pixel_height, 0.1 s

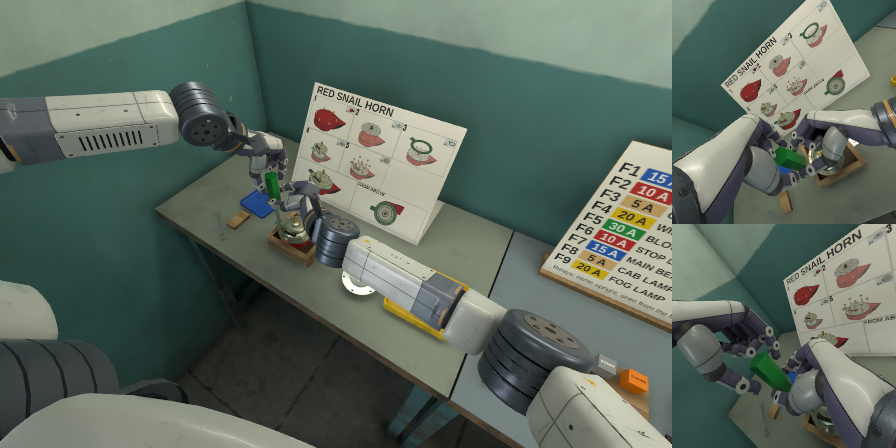R -134 480 517, -88 31 36, 38 0 93, 11, tips 15 29 124, 15 65 125, 7 45 63, -10 42 56, -22 42 51. L -137 438 518, -1 100 0, -56 -1 -83, 24, tips 15 -19 125, 16 -74 125, 6 -43 74, -10 -40 66, -22 -39 59. Base. Head 24 48. Camera 645, 0 74 67, 100 0 0

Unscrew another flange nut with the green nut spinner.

R275195165500500500489t501512496i502489497m500500501r500500500l500500500 L270180206500536500501t500500500i500499500m500500499r500500500l500500500 B500500500 E499500
